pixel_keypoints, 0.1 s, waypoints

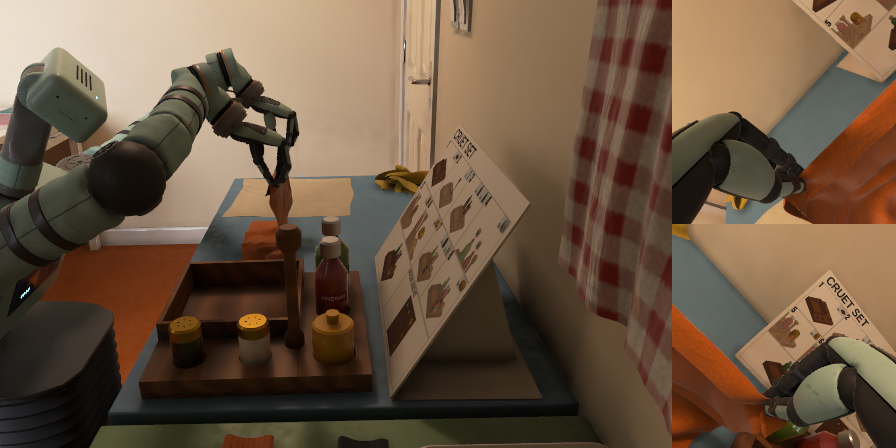R -106 -77 1011, 15 92 37, 99 -15 -5, 0, tips 12 33 105, 18 42 105, 4 41 105. L -108 -167 1237, 15 92 37, -99 14 5, 0, tips 13 -32 105, 18 -41 105, 4 -40 105. Base. Camera 482, -2 -93 -37

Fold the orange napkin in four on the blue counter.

R437350507445450507456448507t503523490i498486493m500494497 L448314506455397506464395506t503475489i498516492m500507496 B500500500
